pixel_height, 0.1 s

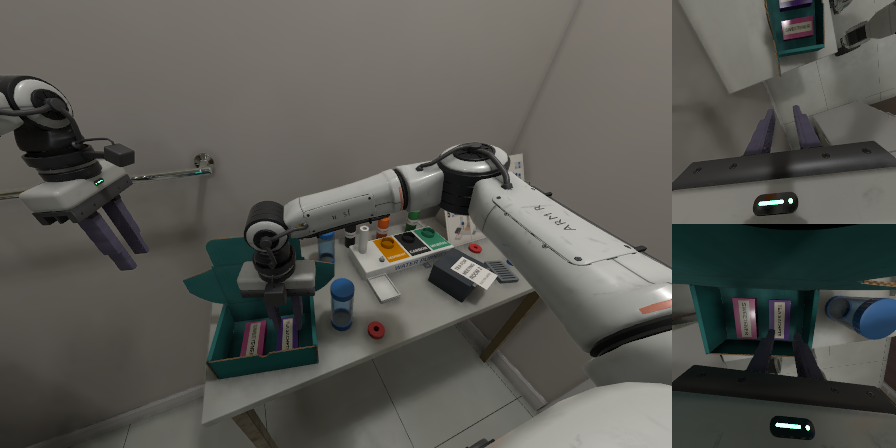R -104 456 274, -1 100 0, 100 0 4, 34. L -391 299 317, 0 100 0, 15 0 -99, 34. Base. Camera 559, 0 58 82, 100 0 0

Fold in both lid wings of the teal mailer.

R293316124500516500499 L132254260 B500500500
